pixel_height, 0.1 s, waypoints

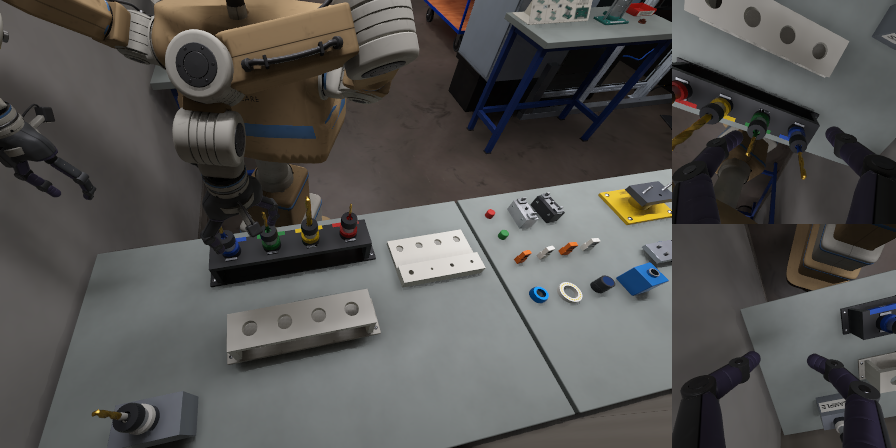R -514 447 397, 0 100 0, 100 0 -8, 50, tips 0 -34 146, 0 33 147. L -159 466 317, -6 99 8, -80 0 -60, 89, tips 0 53 146, 0 -53 147. Base. Camera 738, 2 81 59, 100 -2 0

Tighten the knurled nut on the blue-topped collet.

R069191291500501501501t500500500i500501500 L262241292493479494501t500500500i500500500 B500500500
